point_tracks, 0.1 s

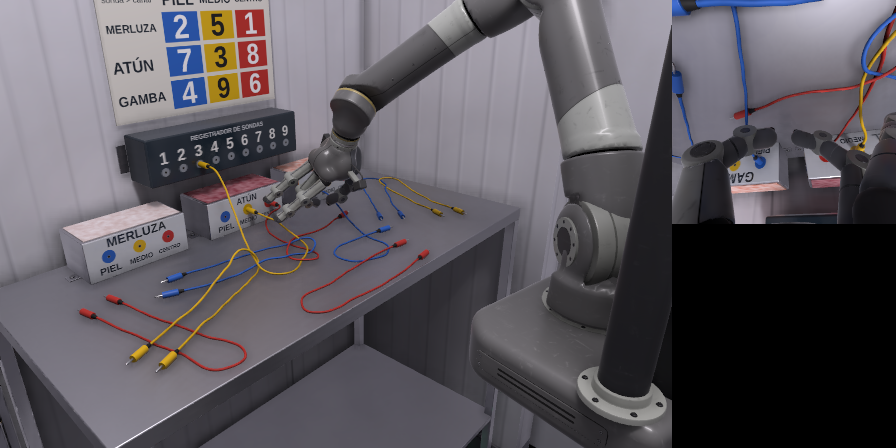R -31 -47 1208, -26 69 68, -85 17 -50, 17, tips 0 -21 158, 30 125 157, 0 19 160, -30 125 157. Base. Camera 475, -2 -92 -39
0: (335.0, 162.5, 1.127)
1: (328.3, 201.3, 1.218)
2: (314.6, 203.7, 1.199)
3: (0.000, -0.021, 0.158)
4: (0.030, 0.125, 0.157)
5: (0.000, 0.019, 0.160)
6: (-0.030, 0.125, 0.157)
base: (0.000, 0.000, 0.000)

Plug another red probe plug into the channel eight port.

0: (334.4, 152.7, 1.114)
1: (329.8, 192.3, 1.205)
2: (315.4, 194.6, 1.189)
3: (0.000, -0.022, 0.158)
6: (-0.030, 0.124, 0.157)
